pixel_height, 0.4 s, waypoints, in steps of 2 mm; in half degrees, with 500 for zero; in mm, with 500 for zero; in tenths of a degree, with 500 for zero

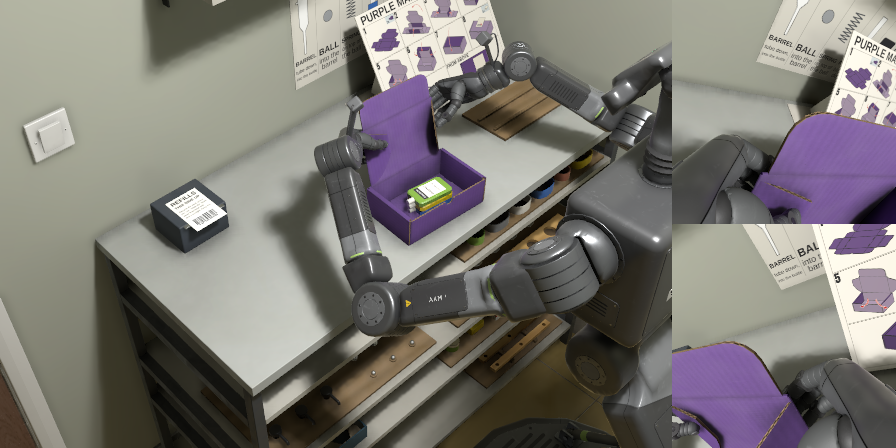R 169 1117 1517, -60 48 -64, -59 27 76, 49, tips 16 12 124, 21 75 125, 4 75 125, -12 76 122, -28 78 109. L 61 1122 1439, 75 48 45, 60 -23 -77, 3, tips 17 -40 122, 22 -58 125, 4 -59 124, -12 -59 122, -27 -58 109. Base. Camera 2177, -2 68 73, 100 3 0

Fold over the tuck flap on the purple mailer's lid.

R435114530499499499506t499500500i500505500m500505500r500506500l500505500 L381146523498500500497t499477489i499515494m500505498r500503499l500502499 B501500500
